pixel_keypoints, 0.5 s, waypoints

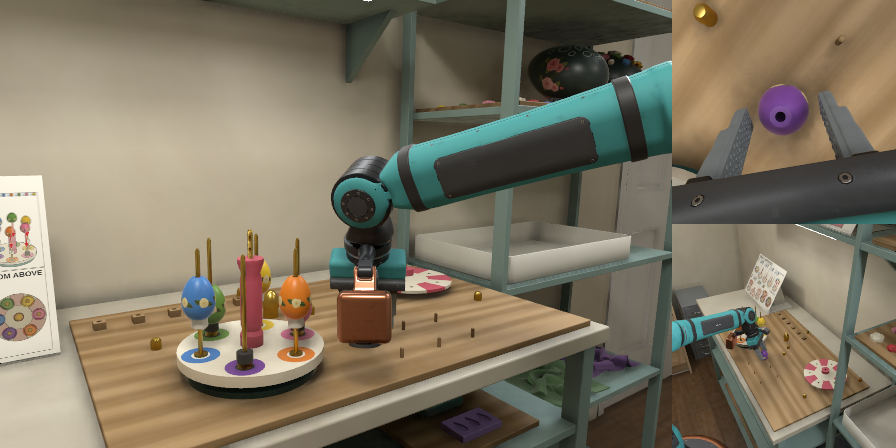R 51 152 789, 3 88 48, 99 2 -10, 58. Base. Camera 318, 1 -99 -16

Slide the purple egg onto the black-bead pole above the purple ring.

R532555503513647501549649504 B500500500
